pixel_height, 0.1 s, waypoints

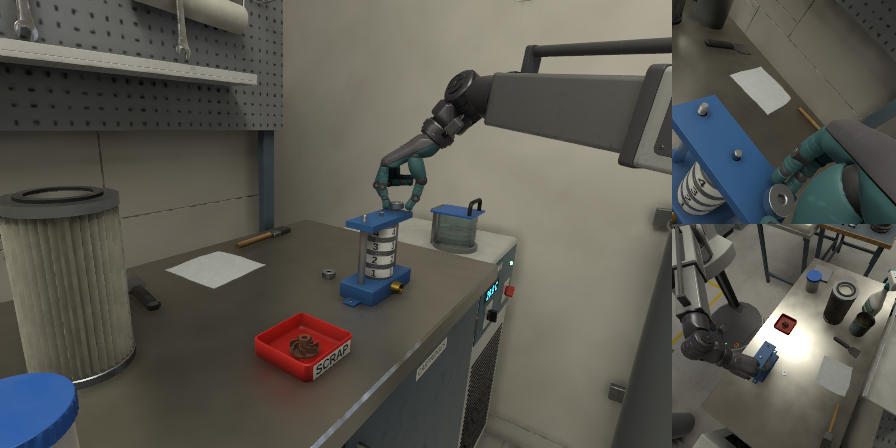R 127 156 747, 1 100 0, -94 1 35, 28, tips 15 26 122, 24 69 123, 6 69 123, -9 32 78, -18 32 71. Base. Camera 319, 1 26 96, 100 -4 0

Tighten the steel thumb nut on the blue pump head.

R397201163500466501493t500503500i500496500m500496500r500500499l500501500 B500500500
